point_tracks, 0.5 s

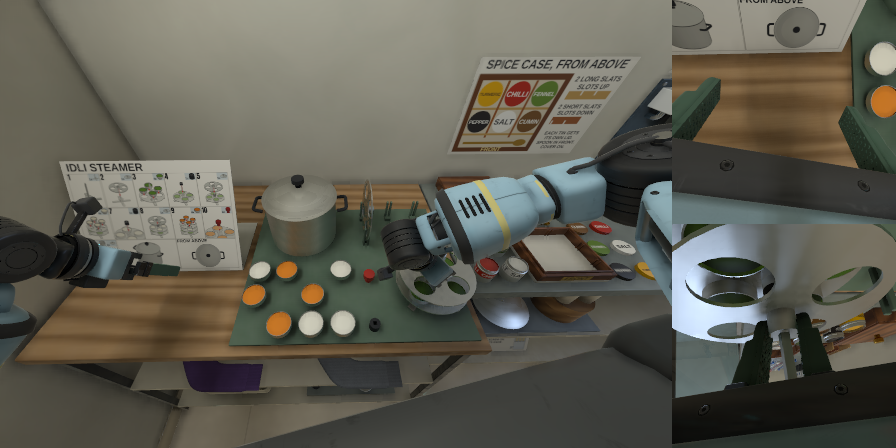R 244 102 570, 61 31 73, -44 -64 63, 24. L -391 85 497, 12 26 96, 97 16 -17, 110. Base. Head -12 45. Camera 574, 0 -71 -71
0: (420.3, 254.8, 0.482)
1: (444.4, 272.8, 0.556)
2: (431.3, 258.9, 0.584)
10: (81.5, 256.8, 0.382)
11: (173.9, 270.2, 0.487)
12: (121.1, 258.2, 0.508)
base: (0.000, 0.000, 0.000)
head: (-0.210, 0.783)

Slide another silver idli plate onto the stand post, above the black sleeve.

0: (420.6, 255.3, 0.483)
1: (451.1, 280.1, 0.544)
2: (425.8, 253.3, 0.598)
10: (81.5, 256.8, 0.382)
11: (174.0, 270.3, 0.487)
12: (121.2, 258.3, 0.508)
